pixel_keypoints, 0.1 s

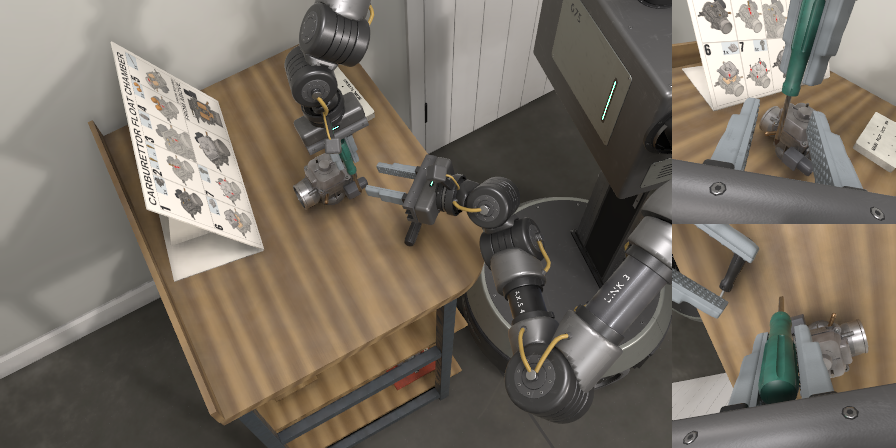R 18 -116 1210, 27 53 80, -89 46 -1, 19. L 75 -78 1200, -86 -21 46, 41 -81 41, 40. Base. Camera 1989, -12 -49 -86

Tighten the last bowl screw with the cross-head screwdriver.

R488340500515398501500415499 L605451500548413500535453500
